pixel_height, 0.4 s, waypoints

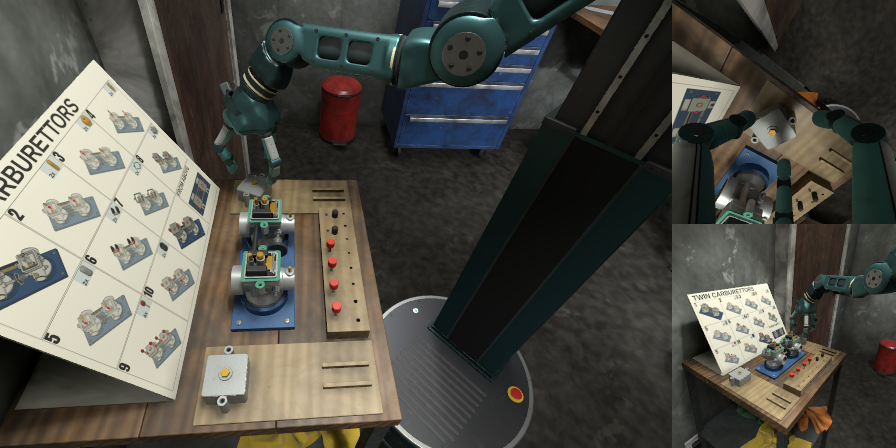R -123 451 588, 0 100 0, 98 0 18, 76, tips 0 -46 153, 40 23 153, -40 23 153. Base. Camera 520, 5 72 69, 100 -8 0

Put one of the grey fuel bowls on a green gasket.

R258179033500500500500t500500500i501500500m500500501 B500500500
